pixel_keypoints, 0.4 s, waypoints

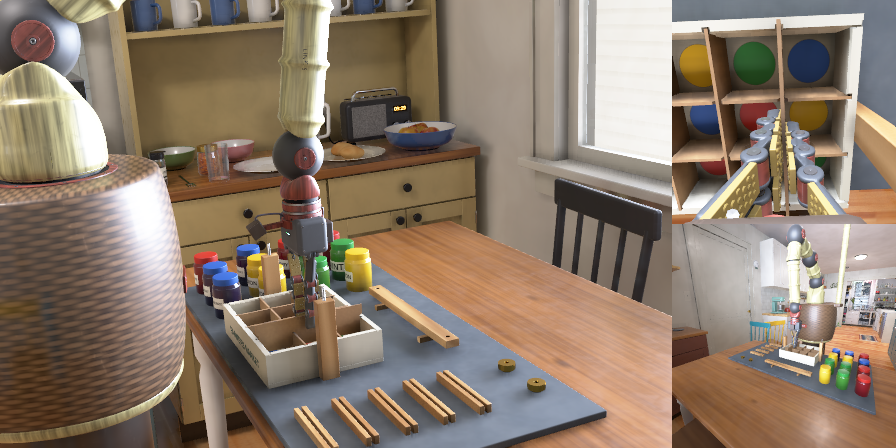R -45 157 1393, 6 96 26, 38 22 -90, 2. Camera 608, -7 -96 -26

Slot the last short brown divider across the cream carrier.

R468543501471641500474647503
